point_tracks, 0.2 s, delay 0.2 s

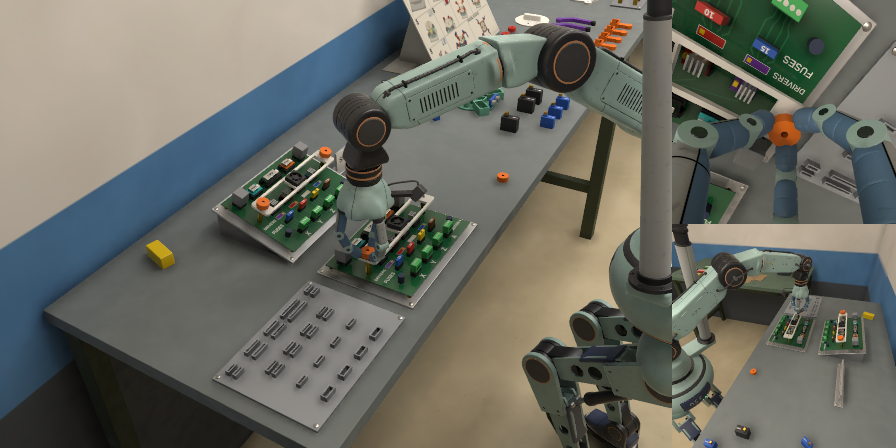R 56 46 1220, 6 81 58, -50 53 -68, 18, tips 0 -17 146, 16 7 146, -13 10 145. Base. Camera 820, -6 -81 -59
0: (363.9, 191.8, 1.150)
1: (371.5, 243.0, 1.233)
2: (361.4, 254.8, 1.207)
3: (0.000, -0.017, 0.146)
4: (0.016, 0.007, 0.146)
5: (-0.013, 0.010, 0.145)
base: (0.000, 0.000, 0.000)

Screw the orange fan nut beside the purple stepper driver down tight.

0: (364.6, 191.3, 1.150)
1: (373.0, 247.8, 1.220)
2: (360.3, 249.0, 1.219)
3: (0.000, 0.009, 0.130)
4: (-0.015, -0.009, 0.122)
5: (0.014, -0.009, 0.124)
